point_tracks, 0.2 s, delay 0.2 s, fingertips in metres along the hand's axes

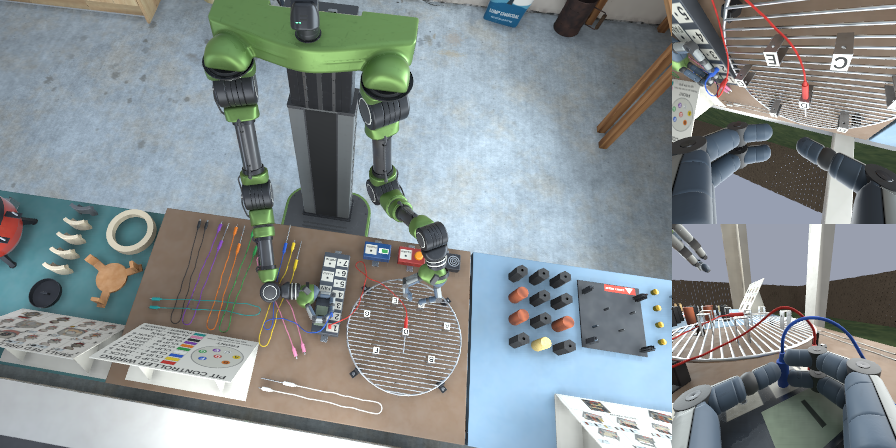R -11 318 1481, 78 57 -26, -63 68 -39, 3, tips 0 -12 126, 12 8 130, -12 9 130. L 249 247 1365, -44 80 41, 89 45 8, 23, tips 0 21 129, 12 -20 131, -12 -20 131. Base. Camera 2389, 0 -41 -91
0: (305.3, 293.5, 1.512)
1: (333.8, 312.2, 1.486)
2: (329.6, 317.4, 1.477)
3 thumb: (0.000, -0.012, 0.126)
4 index: (0.012, 0.008, 0.130)
5 middle: (-0.012, 0.009, 0.130)
10: (433.0, 271.9, 1.316)
11: (418.8, 303.2, 1.367)
12: (407.0, 297.3, 1.364)
13 thumb: (0.000, 0.021, 0.129)
14 index: (0.012, -0.020, 0.131)
15 middle: (-0.012, -0.020, 0.131)
base: (0.000, 0.000, 0.000)

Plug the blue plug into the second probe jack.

0: (305.4, 293.6, 1.520)
1: (333.5, 312.6, 1.493)
2: (329.9, 317.0, 1.486)
3 thumb: (0.000, -0.004, 0.121)
4 index: (0.012, 0.000, 0.125)
5 middle: (-0.012, 0.000, 0.125)
10: (433.1, 272.2, 1.316)
11: (418.9, 303.5, 1.367)
12: (407.1, 297.6, 1.364)
13 thumb: (0.000, 0.021, 0.130)
15 middle: (-0.012, -0.020, 0.130)
